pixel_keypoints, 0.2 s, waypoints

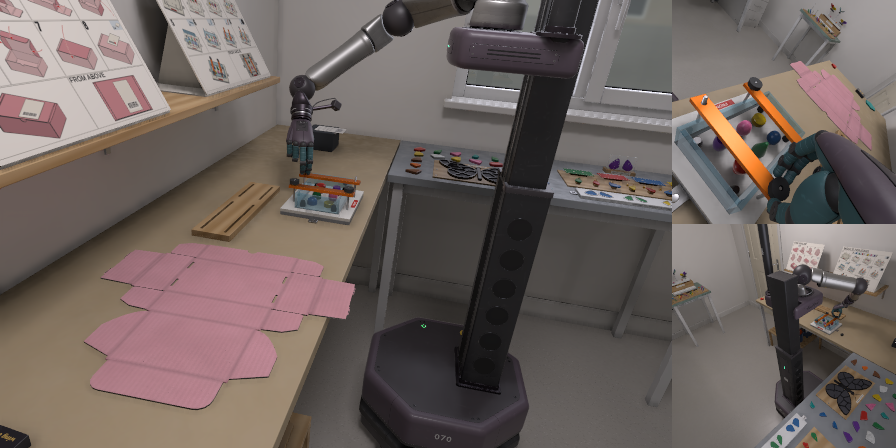R -90 -163 1363, -7 91 42, 8 42 -90, 22, tips 15 27 124, 24 65 125, 6 64 126, -10 40 66, -21 39 60. Base. Camera 1294, 7 -91 -42

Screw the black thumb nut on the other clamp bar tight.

R470354499470414494467418504t500499500i500496500m500500499r500500500l500500500 B500500500
